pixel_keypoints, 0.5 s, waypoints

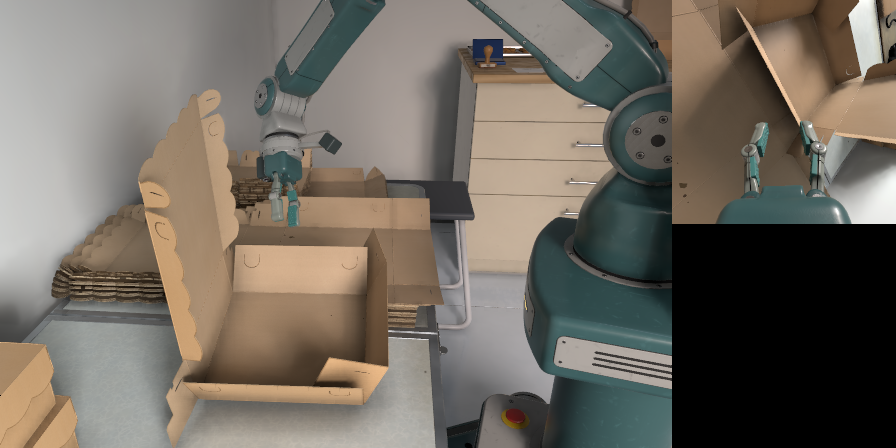R -78 -10 889, 7 96 -26, -47 -20 -86, 35. Base. Camera 499, -2 -90 -43

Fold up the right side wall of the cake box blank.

R478390469474506486469497477
